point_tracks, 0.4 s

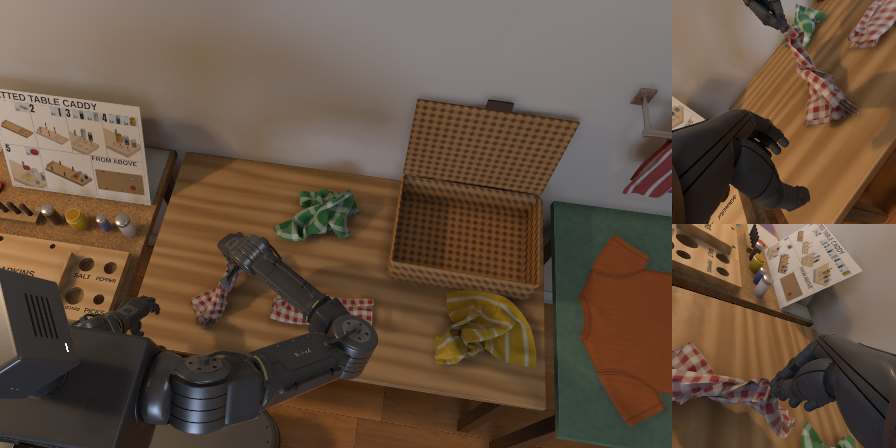R -254 90 1376, -1 46 89, -66 -67 34, 0, tips 13 39 105, 18 43 106, 3 39 106, -10 38 102, -23 40 92. L -458 239 1355, 0 45 89, -41 81 -41, 49, tips 13 -9 104, 17 -70 105, 3 -70 106, -10 -70 102, -23 -72 92. Base. Camera 1420, 1 -45 -89
0: (224.2, 238.3, 1.270)
1: (234.8, 262.3, 1.373)
2: (229.9, 256.7, 1.380)
3: (0.013, 0.039, 0.105)
4: (0.018, 0.043, 0.106)
5: (0.003, 0.039, 0.106)
6: (-0.010, 0.038, 0.102)
7: (-0.023, 0.040, 0.092)
10: (130.9, 305.5, 1.248)
11: (139.0, 333.8, 1.341)
12: (154.6, 308.8, 1.369)
13: (0.013, -0.009, 0.104)
14: (0.017, -0.070, 0.105)
15: (0.003, -0.070, 0.106)
16: (-0.010, -0.070, 0.102)
17: (-0.023, -0.072, 0.092)
base: (0.000, 0.000, 0.000)

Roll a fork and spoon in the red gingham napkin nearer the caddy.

0: (223.2, 229.3, 1.270)
1: (233.5, 254.1, 1.373)
2: (229.1, 248.3, 1.380)
3: (0.014, 0.054, 0.099)
4: (0.017, 0.033, 0.102)
5: (0.004, 0.034, 0.103)
10: (128.3, 302.4, 1.248)
11: (135.9, 330.6, 1.341)
12: (152.9, 306.3, 1.369)
